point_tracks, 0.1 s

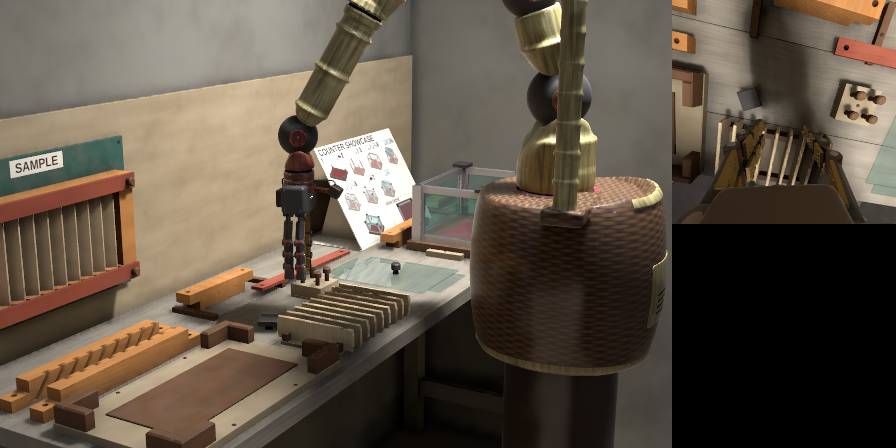R -74 87 2033, 1 97 25, 28 -25 93, 64. Base. Camera 1556, -1 -97 -25
0: (298.8, 209.2, 2.003)
1: (293.6, 270.2, 1.994)
2: (306.1, 258.9, 2.072)
base: (0.000, 0.000, 0.000)

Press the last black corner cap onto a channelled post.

0: (279.9, 220.7, 1.974)
1: (276.6, 282.8, 1.964)
2: (285.1, 270.8, 2.044)
